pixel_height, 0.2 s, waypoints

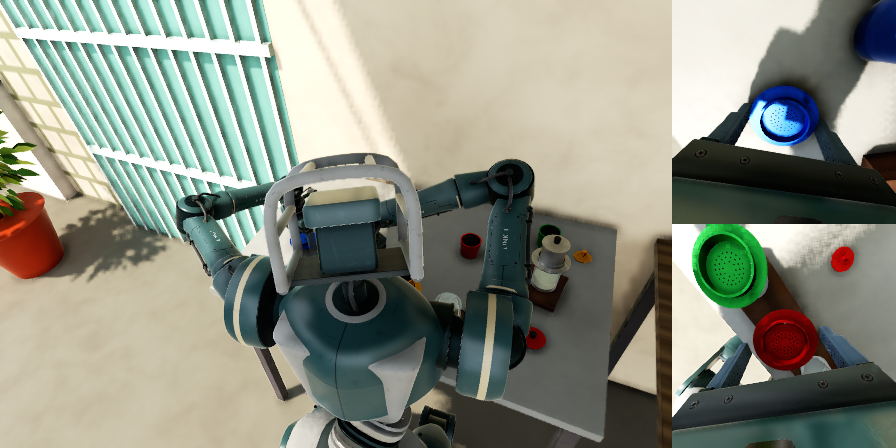R -38 825 711, -11 98 13, 76 0 65, 97. L -228 942 977, 0 100 0, 65 0 -76, 87. Base. Camera 964, -9 67 74, 99 13 0

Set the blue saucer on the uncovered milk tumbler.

R366263159500501499500 L305234047500501500494 B500500500
